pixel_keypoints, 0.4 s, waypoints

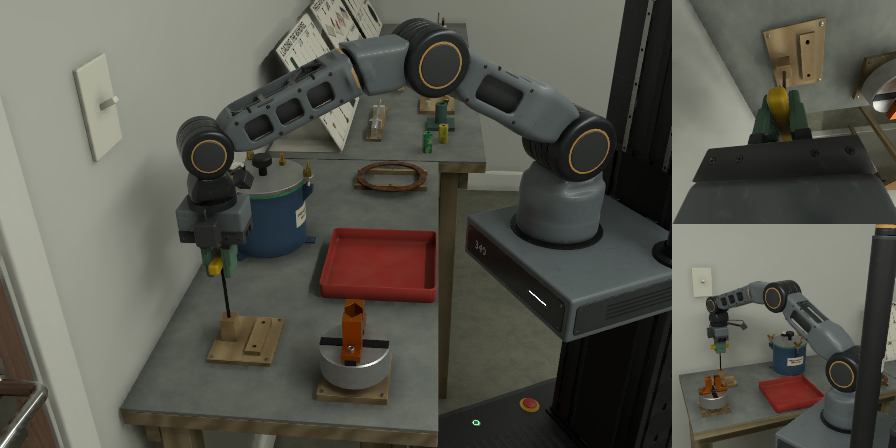R -171 60 1010, 4 87 49, 99 3 -13, 15. Base. Camera 679, -4 -87 -48

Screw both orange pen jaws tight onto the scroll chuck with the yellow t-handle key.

R376461505380567504393568506 B500500500
